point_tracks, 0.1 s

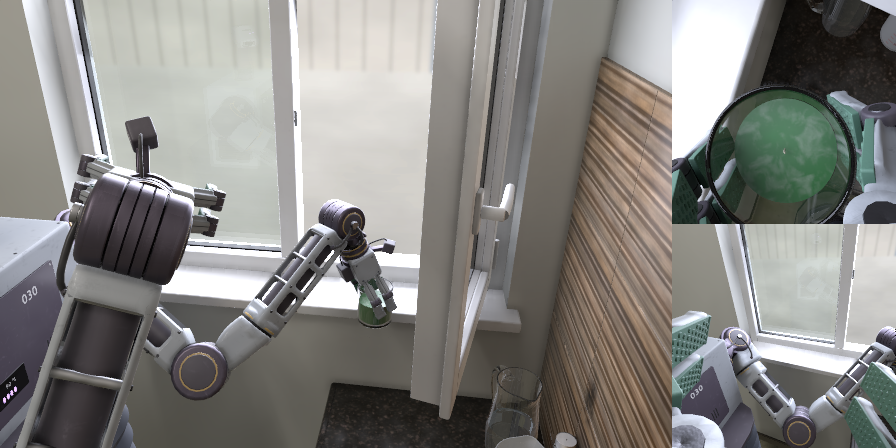R -214 -39 656, -25 -19 95, 92 25 29, 112. L 91 170 1269, 34 78 53, 40 39 -83, 78. Camera 1077, 0 -90 -43
0: (145.1, 206.4, 0.542)
1: (93.5, 174.4, 0.636)
2: (208.2, 204.6, 0.675)
10: (358.0, 258.7, 1.206)
11: (385.3, 309.1, 1.229)
12: (365.3, 287.5, 1.310)

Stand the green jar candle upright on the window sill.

0: (144.4, 206.3, 0.541)
1: (92.9, 174.4, 0.636)
2: (207.7, 204.5, 0.675)
10: (357.6, 254.9, 1.216)
11: (383.9, 303.9, 1.243)
12: (365.4, 284.6, 1.317)
